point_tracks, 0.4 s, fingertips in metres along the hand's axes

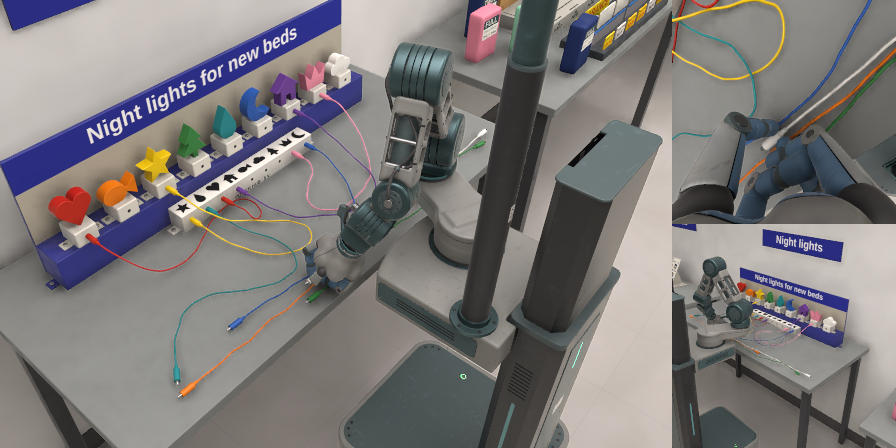R -35 117 1434, -39 47 80, 66 74 -11, 3, tips 0 -22 156, -16 0 128, 0 0 144, 22 0 96. Base. Camera 1056, 0 -74 -67
0: (340.6, 253.4, 1.339)
1: (315.3, 273.3, 1.436)
2: (322.2, 281.2, 1.433)
3 thumb: (0.000, -0.022, 0.156)
4 index: (-0.016, 0.000, 0.128)
5 middle: (0.000, 0.000, 0.144)
6 ring: (0.022, 0.000, 0.096)
base: (0.000, 0.000, 0.000)

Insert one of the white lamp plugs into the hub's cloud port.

0: (337.4, 240.7, 1.324)
1: (314.8, 261.8, 1.424)
2: (320.6, 269.0, 1.420)
3 thumb: (0.000, -0.004, 0.148)
4 index: (-0.017, 0.000, 0.127)
5 middle: (0.000, -0.010, 0.136)
6 ring: (0.023, 0.000, 0.099)
